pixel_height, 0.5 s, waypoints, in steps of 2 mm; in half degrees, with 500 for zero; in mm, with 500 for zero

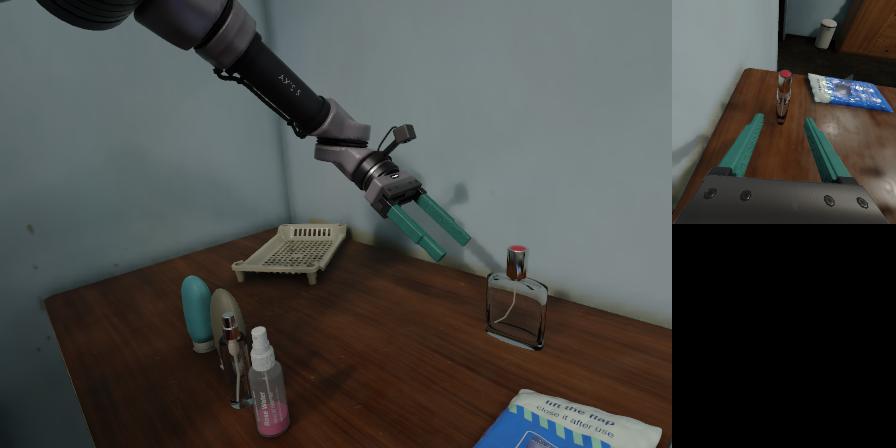R 145 199 520, 57 59 -57, -70 0 -71, 60. Camera 1069, -2 29 96, 100 8 0

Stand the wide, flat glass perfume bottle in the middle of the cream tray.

R523313396
